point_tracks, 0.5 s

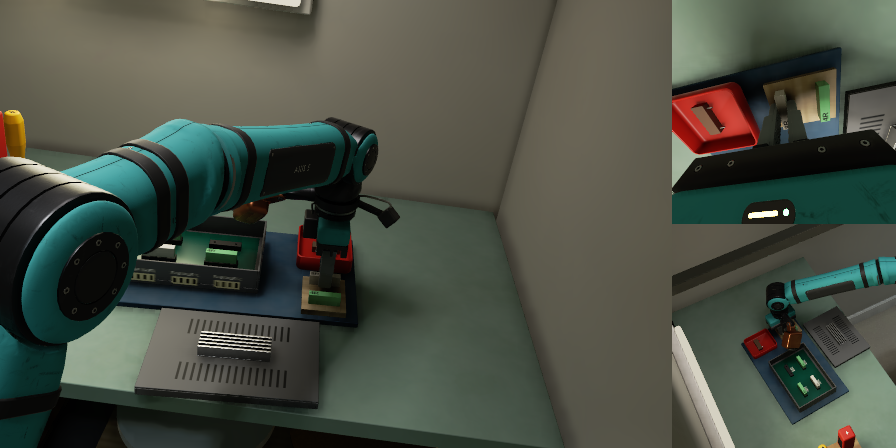R -18 85 1102, -13 86 49, 2 50 -87, 11. Camera 653, 12 -86 -49
0: (333.7, 211.3, 1.043)
1: (324.1, 270.3, 1.116)
2: (324.2, 281.0, 1.089)

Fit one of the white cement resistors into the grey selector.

0: (311.4, 165.8, 1.024)
1: (303.1, 230.5, 1.092)
2: (302.8, 236.9, 1.075)
